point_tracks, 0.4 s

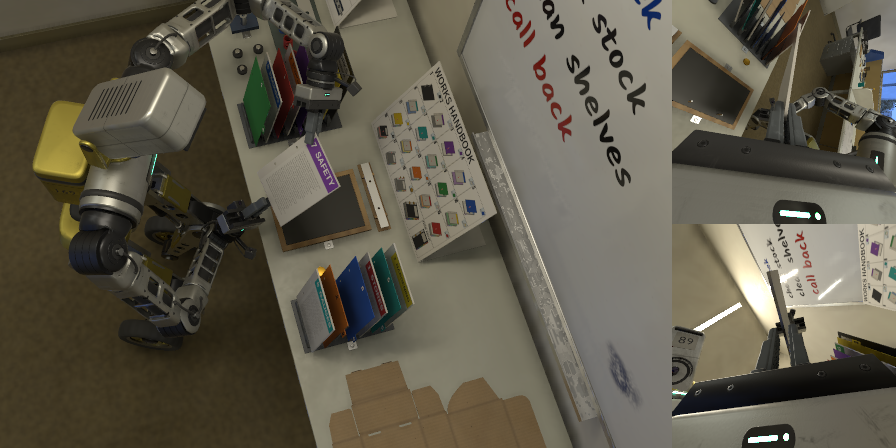R -172 -53 1876, 67 -43 -60, 61 -13 78, 14. L -56 -194 1760, -17 94 29, -62 13 -77, 4. Base. Camera 1916, 6 -34 -94
0: (234.6, 222.6, 1.948)
1: (259.3, 202.0, 1.863)
2: (268.9, 200.5, 1.889)
10: (319.0, 85.4, 1.726)
11: (307.1, 138.1, 1.751)
12: (313.9, 137.7, 1.769)
base: (0.000, 0.000, 0.000)

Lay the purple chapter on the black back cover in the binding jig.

0: (238.8, 219.7, 1.937)
1: (263.8, 198.8, 1.852)
2: (273.4, 197.4, 1.879)
10: (319.1, 85.4, 1.725)
11: (307.7, 138.0, 1.752)
12: (313.4, 137.7, 1.767)
